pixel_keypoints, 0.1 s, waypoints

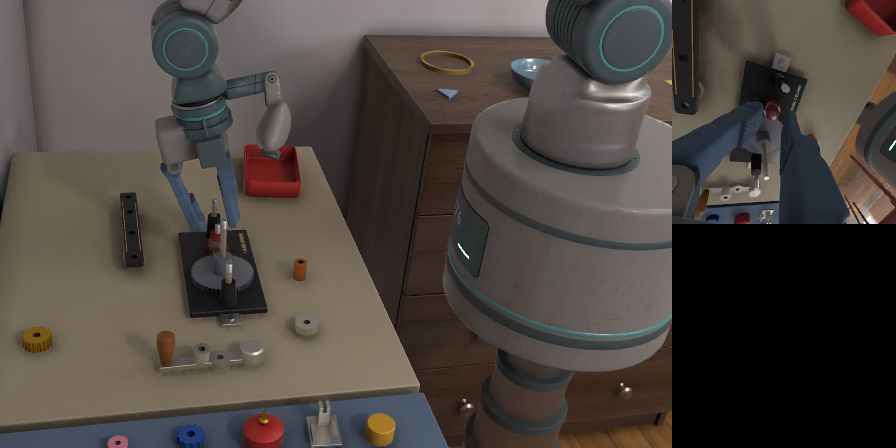R -144 -11 1108, 12 82 57, 96 -23 13, 27. Base. Camera 652, 10 -85 -52

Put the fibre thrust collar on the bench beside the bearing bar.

R371392511372514510408502510 B500500500
